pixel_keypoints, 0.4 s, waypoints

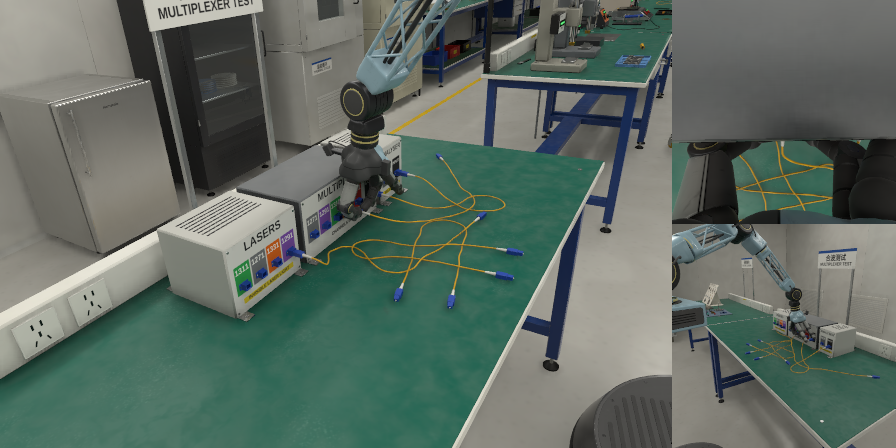R 57 -26 1195, -2 83 56, 58 -44 68, 6, tips 0 -16 157, 30 126 156, 0 13 160, -30 126 156. Camera 585, -7 -89 -46

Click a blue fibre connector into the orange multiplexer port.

R522412504517483505521478501t500521486i500502499m500466474r500500500
